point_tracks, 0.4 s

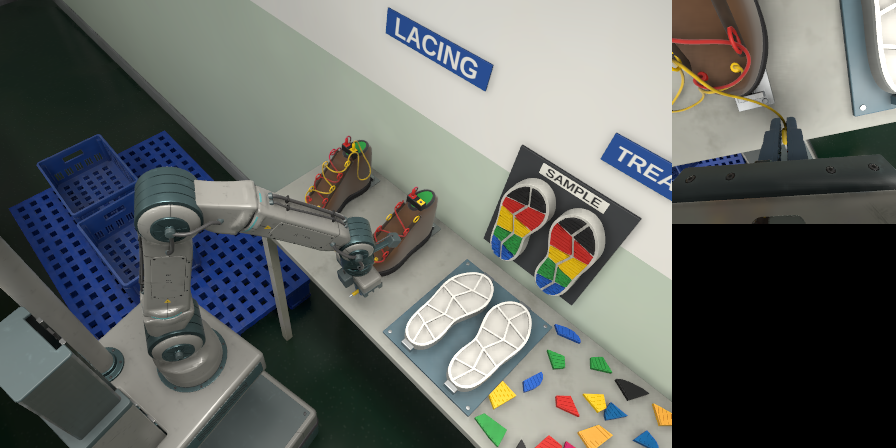R 58 147 1123, 10 53 84, 54 68 -49, 6. Camera 1034, 0 -61 -79
0: (356.9, 262.6, 1.022)
1: (357.0, 282.2, 1.129)
2: (363.4, 290.6, 1.116)

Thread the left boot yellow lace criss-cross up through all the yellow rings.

0: (381.9, 265.2, 0.926)
1: (393.0, 275.9, 1.037)
2: (396.2, 284.4, 1.028)
